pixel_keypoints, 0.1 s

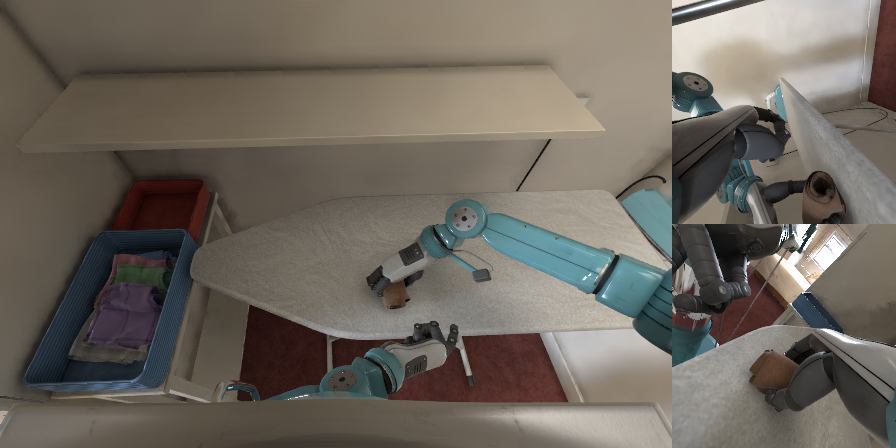R 119 136 641, -8 60 80, -97 15 -21, 35, tips 15 22 124, 21 72 126, 4 71 125. L 158 181 565, 20 -40 90, -98 -3 20, 0, tips 32 -78 94, 29 -110 121, 5 -40 64. Base. Head 0 54. Camera 1503, 0 -58 -81

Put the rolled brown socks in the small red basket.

R570551501566591500544597503t501504499i500496499m500498499 Lt500500500i500500500m500501500 B500500500
